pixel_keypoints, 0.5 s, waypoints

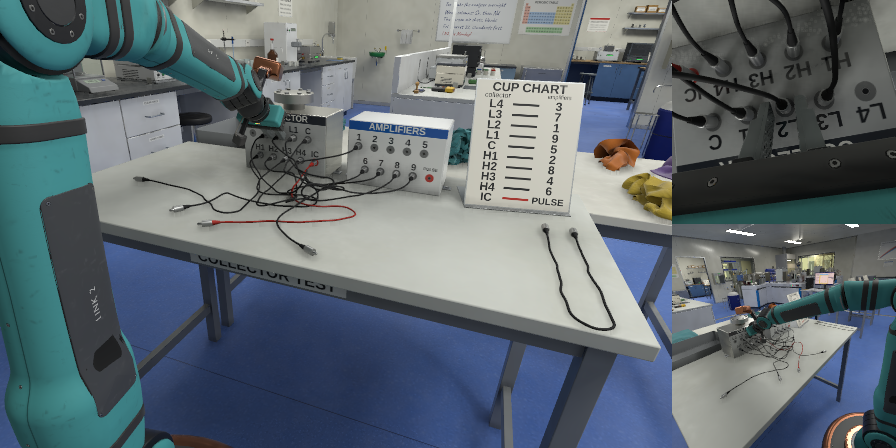R -160 -241 1077, 23 25 94, -94 -17 28, 23. Camera 364, 3 -90 -43

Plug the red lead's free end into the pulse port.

R420319462443357470427354466
